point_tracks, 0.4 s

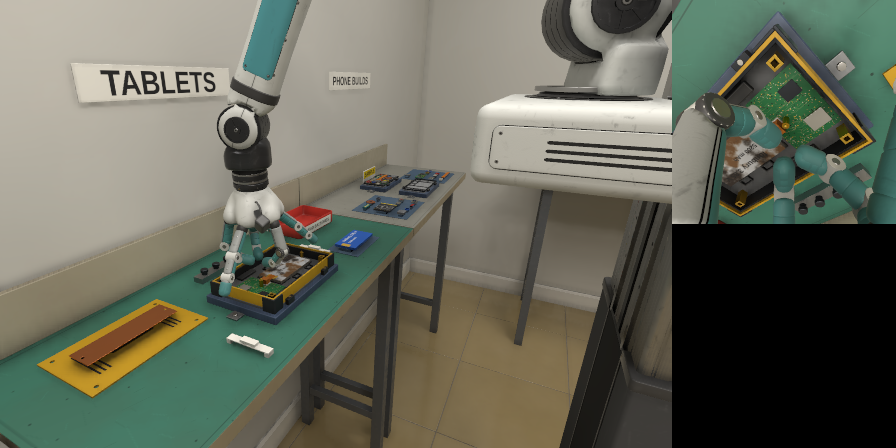R -141 73 733, 3 92 39, -82 -20 54, 18, tips 0 -17 132, 113 -36 129, 10 14 132, -10 14 133, -113 -37 129. Base. Camera 401, 1 -94 -35
0: (252.3, 201.7, 0.686)
1: (266.8, 265.1, 0.723)
2: (252.3, 259.9, 0.743)
3: (0.000, -0.017, 0.132)
4: (0.113, -0.036, 0.129)
5: (0.010, 0.014, 0.132)
6: (-0.010, 0.014, 0.133)
7: (-0.113, -0.037, 0.129)
base: (0.000, 0.000, 0.000)

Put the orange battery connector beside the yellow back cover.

0: (254.9, 202.2, 0.707)
1: (269.3, 263.1, 0.746)
2: (253.5, 259.0, 0.763)
5: (0.011, 0.014, 0.132)
6: (-0.010, 0.013, 0.133)
